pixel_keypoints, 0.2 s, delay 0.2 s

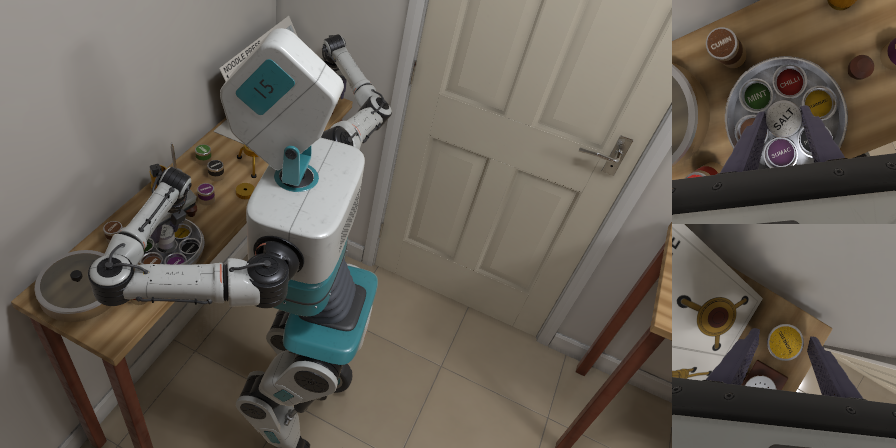R -18 -479 2210, -5 41 91, 99 12 0, 70. L -467 22 1642, -33 47 82, 68 -49 55, 49. Base. Camera 1305, 9 -69 -72

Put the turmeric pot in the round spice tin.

R496274501485304501502306501 L334487509341508510317528507 B500500500
